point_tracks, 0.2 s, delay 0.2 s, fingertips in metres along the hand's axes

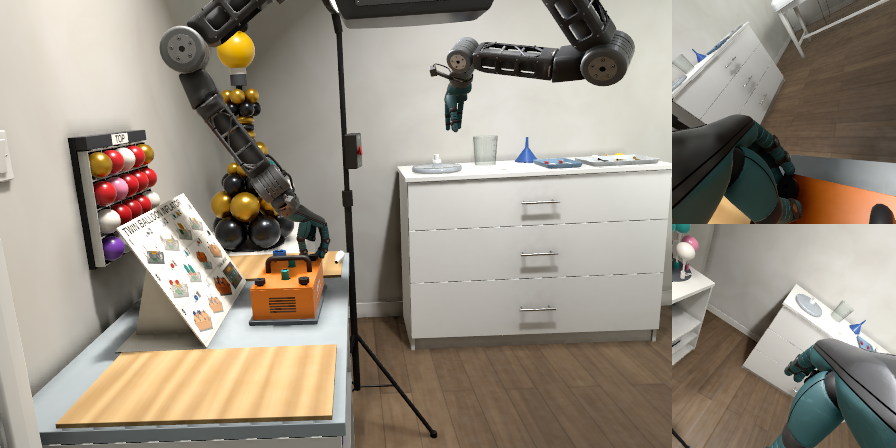R 345 -286 1566, 5 97 22, 7 -22 97, 96, tips 15 -12 123, 21 106 124, 4 106 125, -13 107 122. L -57 77 1365, 5 98 21, -78 17 -60, 26, tips 15 -23 125, 24 -65 125, 6 -64 126, -10 -42 56. Base. Camera 476, -6 -97 -22
0: (451.4, 84.3, 1.540)
1: (454.6, 127.1, 1.510)
2: (449.0, 125.4, 1.622)
3 thumb: (0.015, -0.012, 0.123)
4 index: (0.021, 0.106, 0.124)
5 middle: (0.004, 0.106, 0.125)
6 ring: (-0.013, 0.107, 0.122)
10: (310.2, 207.3, 1.340)
11: (305.6, 254.9, 1.351)
12: (320.0, 251.2, 1.379)
13 thumb: (0.015, -0.023, 0.125)
14 index: (0.024, -0.065, 0.125)
15 middle: (0.006, -0.064, 0.126)
16 ring: (-0.010, -0.042, 0.056)
base: (0.000, 0.000, 0.000)

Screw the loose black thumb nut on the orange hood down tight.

10: (310.4, 207.2, 1.341)
11: (306.0, 255.2, 1.349)
12: (320.2, 250.8, 1.383)
13 thumb: (0.015, -0.024, 0.125)
14 index: (0.024, -0.070, 0.125)
15 middle: (0.006, -0.070, 0.126)
16 ring: (-0.010, -0.040, 0.066)
